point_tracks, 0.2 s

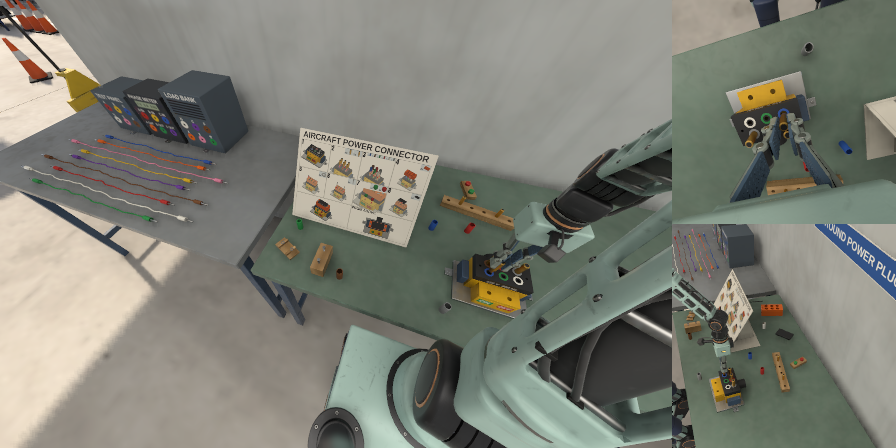R 417 96 562, -1 59 81, -94 -27 19, 13. Base. Camera 656, 0 -59 -81
0: (536.3, 235.2, 0.465)
1: (508.4, 263.4, 0.559)
2: (494.0, 259.3, 0.565)
base: (0.000, 0.000, 0.000)

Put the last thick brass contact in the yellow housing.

0: (534.3, 236.1, 0.470)
1: (504.3, 263.4, 0.564)
2: (495.7, 261.0, 0.568)
